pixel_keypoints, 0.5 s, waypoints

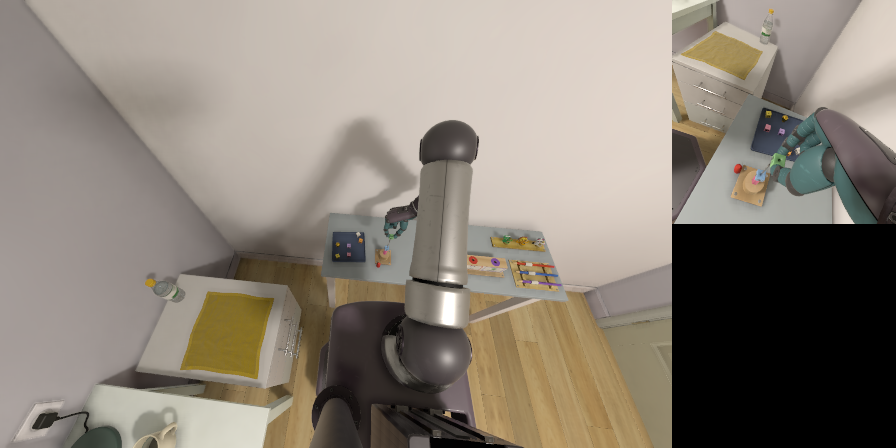R 213 42 915, -5 72 69, -98 -17 11, 3, tips 15 34 124, 16 60 125, 7 45 63, -10 42 56, -22 42 51. Base. Head 5 59. Camera 997, 0 -52 -85

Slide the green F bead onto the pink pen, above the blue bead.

R559492545553526542550525541t502518494i503484494m500500500r500500500l500500500 B500500500
